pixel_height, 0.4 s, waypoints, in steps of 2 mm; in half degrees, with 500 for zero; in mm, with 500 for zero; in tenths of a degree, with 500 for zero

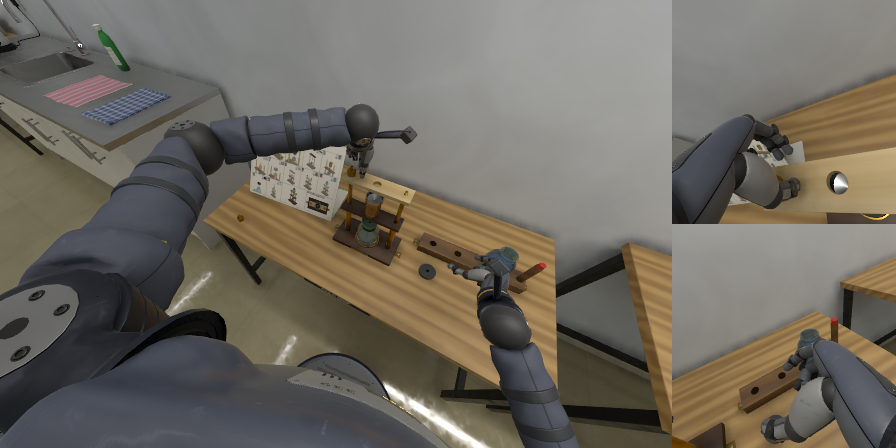R 346 541 275, -24 64 73, 95 0 30, 46, tips 15 5 124, 15 88 126, 6 44 74, -10 40 66, -22 39 60. L 79 431 527, 0 100 1, -14 1 -99, 30, tips 15 -25 125, 24 -69 125, 6 -70 125, -10 -40 66, -21 -39 59. Base. Camera 1452, 0 80 60, 100 0 0

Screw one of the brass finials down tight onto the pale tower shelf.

R464261456500501500499t500500500i501500500m500500499r500500500l500500500 L351168509500496499499t499500500i500500500m500501499r500500500l500500500
